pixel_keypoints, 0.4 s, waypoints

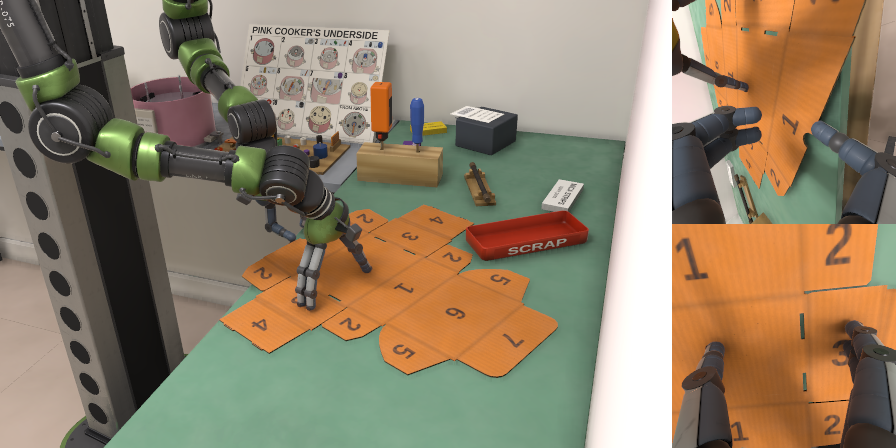R 1 104 1224, 15 92 36, -71 35 -61, 126, tips 0 -77 145, 12 74 147, -12 75 146. L -65 16 1343, 59 80 -9, -51 46 72, 49, tips 0 37 131, 12 -30 130, -12 -30 130. Base. Camera 696, -5 -88 -48

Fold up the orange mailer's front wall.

R491502511522576508469616508t500506502i500500500m500498501 L435420484465503478479481485t500486496i500500500m500500500 B499500500
